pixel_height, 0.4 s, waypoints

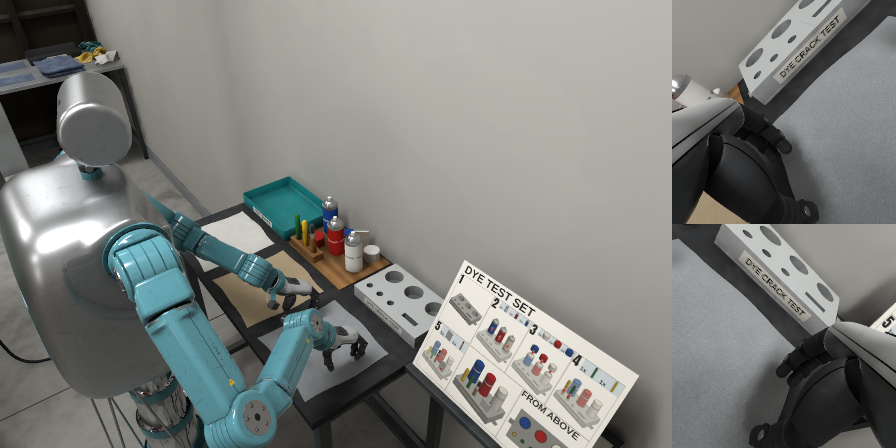R -26 995 836, 0 100 0, 83 0 56, 54, tips 15 12 124, 21 81 126, 4 82 125. L -138 995 1001, 0 100 0, -83 0 -56, 54, tips 15 -12 124, 21 -81 125, 4 -82 125. Base. Camera 1038, -2 57 82, 100 4 0

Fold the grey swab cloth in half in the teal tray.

R342361035500500500499t500500500i500500500m500500500 L301314035500500500501t500500500i500500500m500500500
